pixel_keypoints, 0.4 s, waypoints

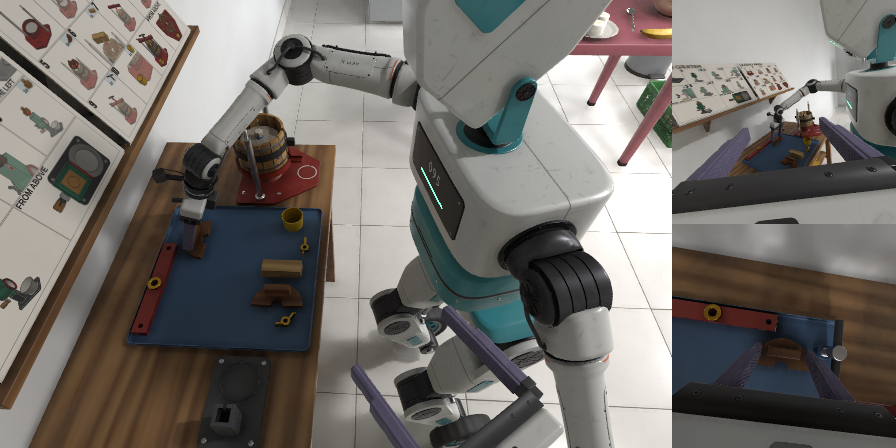R -367 17 1121, -32 58 75, 5 -78 63, 82. L 86 147 525, -55 -59 59, 84 -42 35, 128. Base. Camera 918, -2 -63 -78

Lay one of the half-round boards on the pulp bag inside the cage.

R361465501354524510360494491 L643810501614634501519729500 B500500500
